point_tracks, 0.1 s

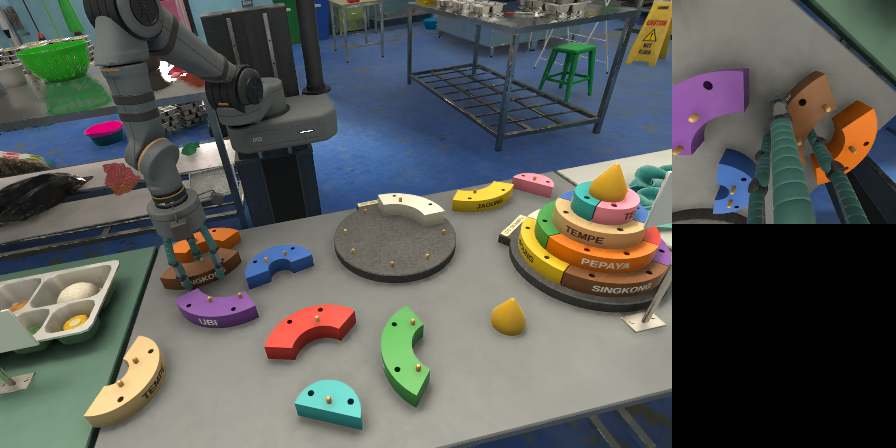R -306 112 871, 11 81 58, -99 3 14, 67. Base. Camera 582, -10 -81 -57
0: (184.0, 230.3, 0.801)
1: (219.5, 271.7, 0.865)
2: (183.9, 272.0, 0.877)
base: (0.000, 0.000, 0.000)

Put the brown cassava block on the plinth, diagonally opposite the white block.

0: (183.7, 229.5, 0.800)
1: (217.4, 271.1, 0.864)
2: (185.5, 271.4, 0.875)
